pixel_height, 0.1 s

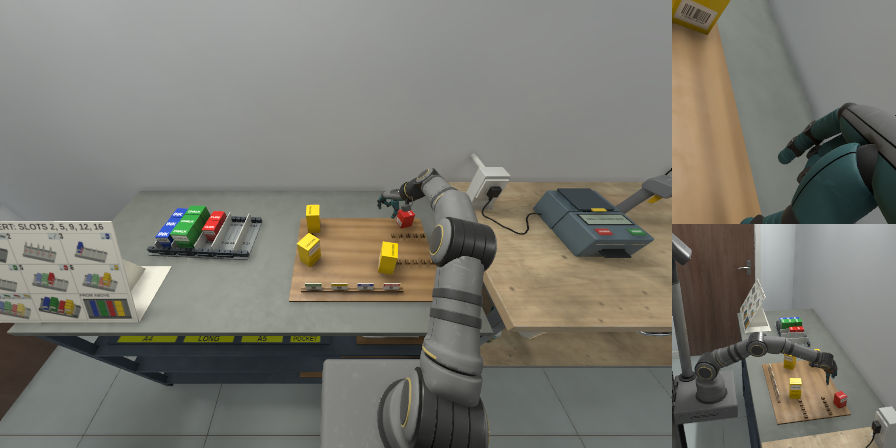R 186 583 631, -4 100 3, -67 -4 74, 33, tips 13 8 104, 13 70 105, 6 36 62. Base. Head 0 46. Camera 682, 0 72 70, 100 0 0

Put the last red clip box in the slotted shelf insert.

R400207096498533498500t500500500i500500500m500500500 B500500500
